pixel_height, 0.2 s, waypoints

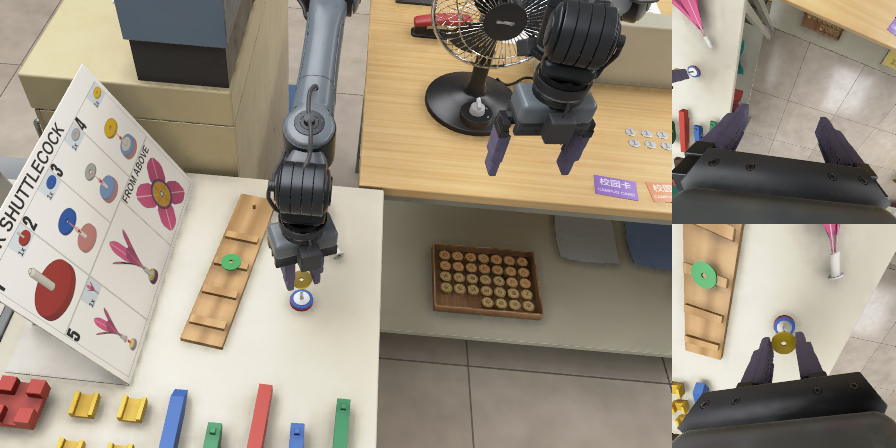R -8 838 574, 0 100 0, 95 0 33, 33. L 304 617 626, 0 100 0, 100 0 7, 94. Base. Camera 917, 4 77 63, 100 -5 0

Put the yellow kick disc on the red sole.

R301280067500500500494 L528162300 B500500500
